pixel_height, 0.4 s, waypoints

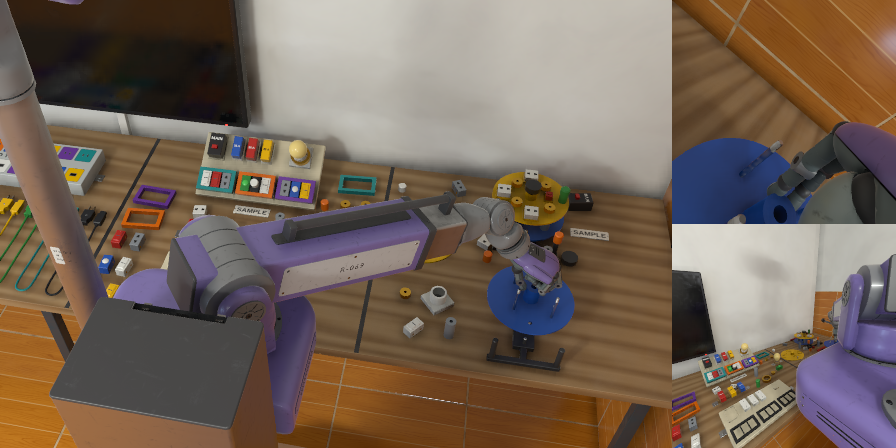R 404 1185 962, 2 100 0, 98 -2 -18, 23, tips 14 28 122, 24 66 123, 6 66 123, -8 28 64, -17 31 56. Base. Camera 1312, 0 72 69, 100 0 0

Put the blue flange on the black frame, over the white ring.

R529299082500500500486t503523491i498486497m499488496r500500498l501500502 B500500500
